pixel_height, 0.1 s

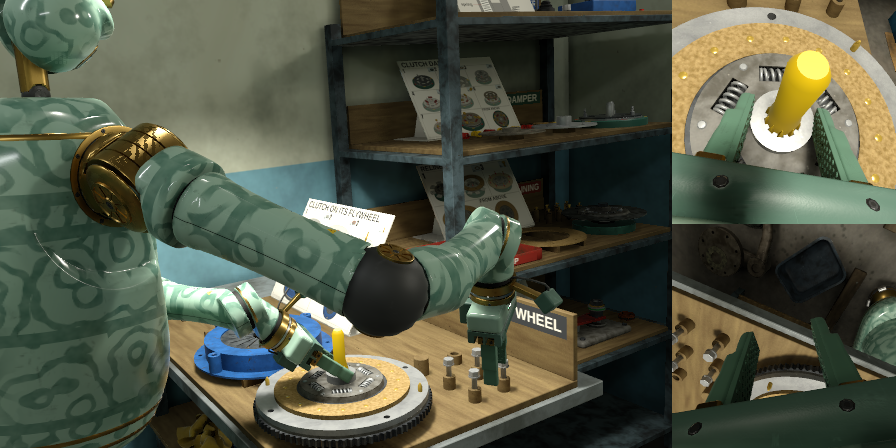R 208 417 955, 6 98 21, -43 22 -88, 45. L -28 478 1127, 72 65 25, 32 0 -95, 49. Base. Camera 577, -1 19 98, 100 7 0

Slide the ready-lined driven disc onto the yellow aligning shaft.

R494365161 L338367100500500500489 B500500500
